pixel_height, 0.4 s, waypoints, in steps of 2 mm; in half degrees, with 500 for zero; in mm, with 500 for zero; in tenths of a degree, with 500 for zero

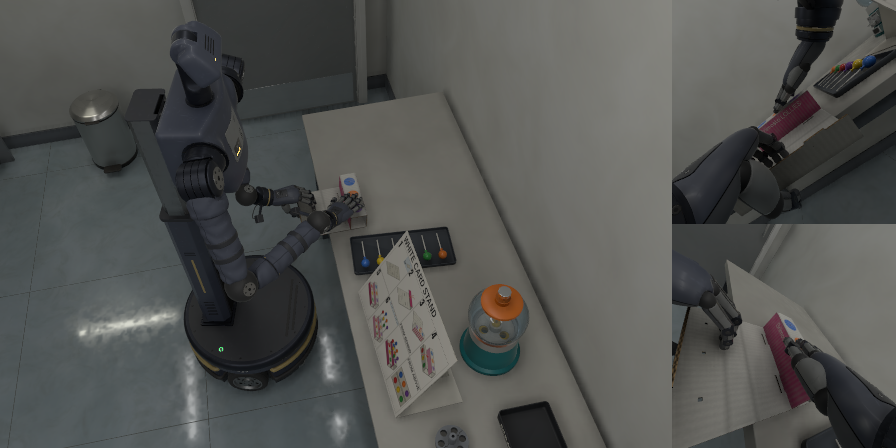R -82 1670 1357, 11 98 18, 46 -21 86, 33, tips 55 104 74, 28 146 94, 4 157 98, -17 147 95, -40 122 85. L -203 1688 1432, 48 87 10, -86 49 -16, 46, tips 15 -16 124, 21 -77 125, 4 -77 125, -13 -78 122, -27 -79 110. Base. Camera 2453, -4 78 63, 100 6 0

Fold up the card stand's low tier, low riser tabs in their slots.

R338227380490497507486t500500500i498498504m508476521r500498503l500500500 L309210380495500526500t500500500i500500500m500501500l500500500 B500500500
